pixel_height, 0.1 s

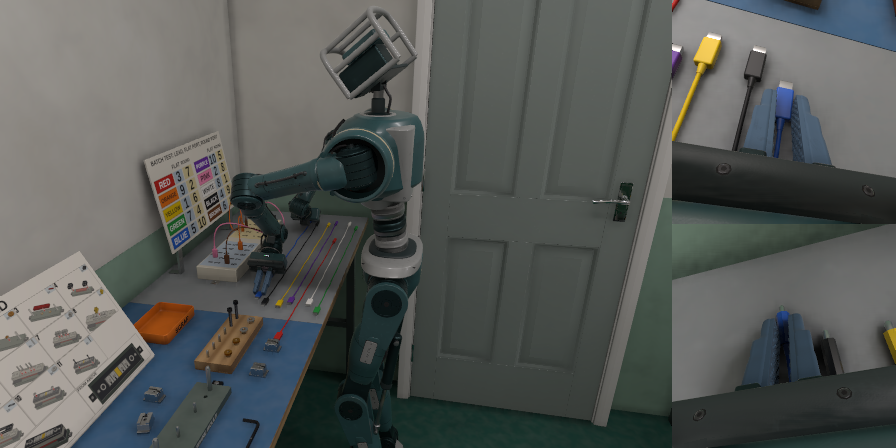R -106 696 1884, 17 54 83, 98 1 -20, 10. L -229 696 1276, -16 54 -83, -98 0 19, 15. Base. Camera 711, 0 36 93, 100 0 0

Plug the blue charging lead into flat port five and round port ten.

R309215032498500501490 L258282035504500499485 B500500500
